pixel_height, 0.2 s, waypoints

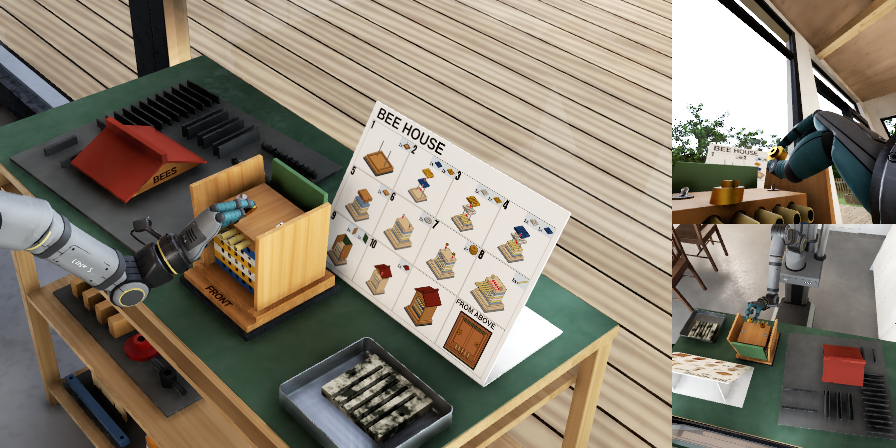R -135 933 1268, 76 11 64, 42 -83 -36, 10, tips 12 24 104, 13 54 105, 6 38 52. Base. Camera 1131, 0 60 80, 100 -1 0

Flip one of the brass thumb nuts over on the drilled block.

R245207199467495470490t501514495i502486495m500500500
